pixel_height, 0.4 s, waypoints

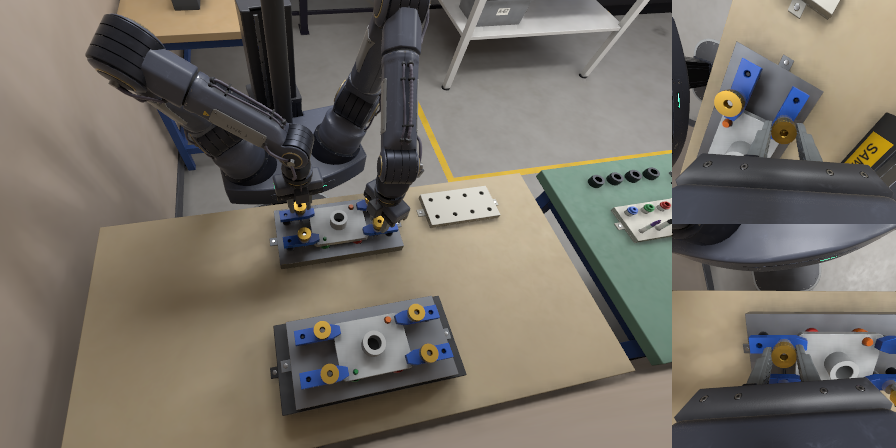R -54 729 469, 0 100 0, 96 0 28, 33. L 154 729 428, 0 100 0, 57 0 -82, 33. Base. Camera 833, 5 87 50, 100 -6 0

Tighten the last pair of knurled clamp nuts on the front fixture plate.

R299205104500534500468 L378221104500535500467 B500500500
